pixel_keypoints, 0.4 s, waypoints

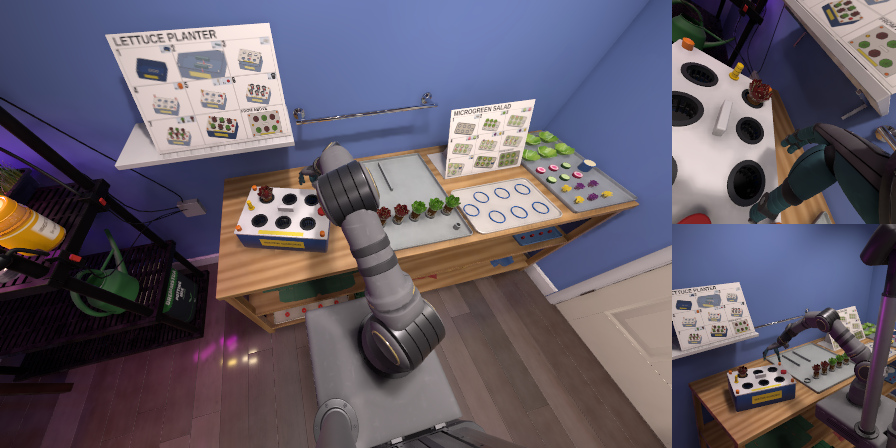R -93 -135 826, -2 57 82, -76 -54 36, 76, tips 13 -5 105, 20 83 105, 6 84 105. Base. Head -13 55. Camera 1517, 0 -58 -82

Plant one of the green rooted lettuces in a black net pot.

R519410506524458504509439506t500500500i500500500m500500500 B500500500
